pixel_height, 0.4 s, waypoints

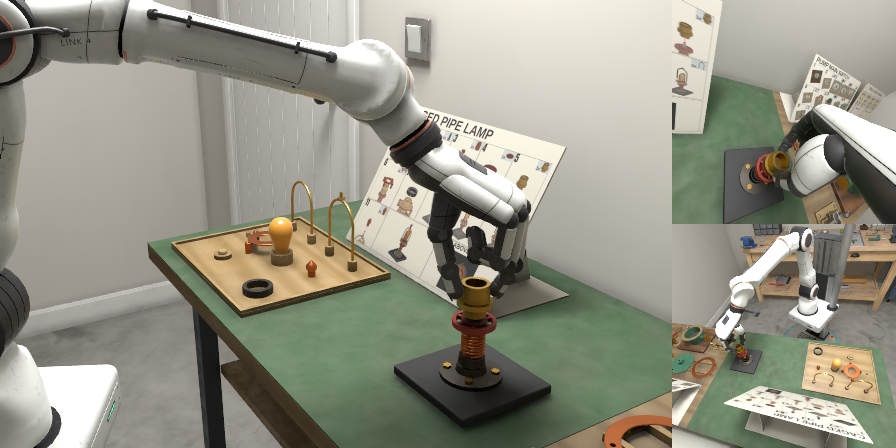R 175 401 862, 0 100 0, 99 0 -12, 16, tips 15 41 177, 26 93 178, 9 63 99, -14 59 89, -30 58 80. Camera 554, 0 35 94, 100 1 0

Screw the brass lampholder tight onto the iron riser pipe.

R475282153500500500507t505495499i497506499m500500499r500500500l500500499
